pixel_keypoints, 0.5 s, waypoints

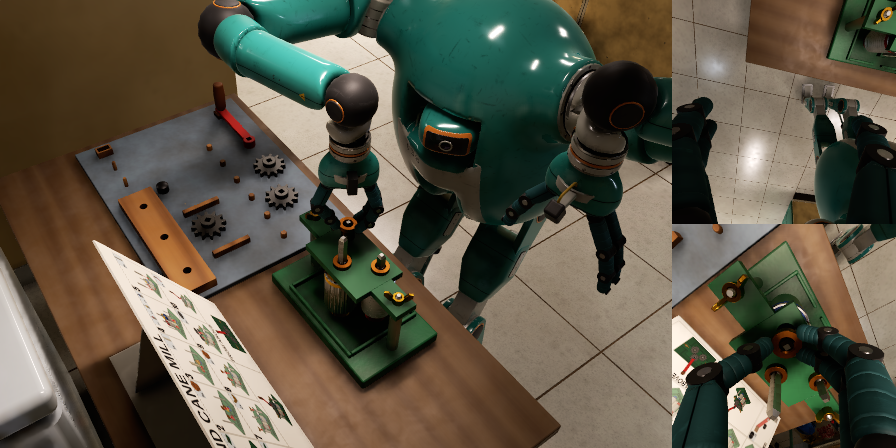R 17 -4 1033, -2 69 73, 99 -7 9, 20, tips 0 -18 145, 12 19 146, -12 18 146. L 289 29 838, -2 69 73, -70 -53 48, 126, tips 0 75 145, 12 -74 147, -12 -74 147. Base. Camera 928, 2 -69 -73

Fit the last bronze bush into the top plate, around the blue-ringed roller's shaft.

R512419510501504509517502508t500513495i500489496m500489496 L747430500673488500770579500 B500500500
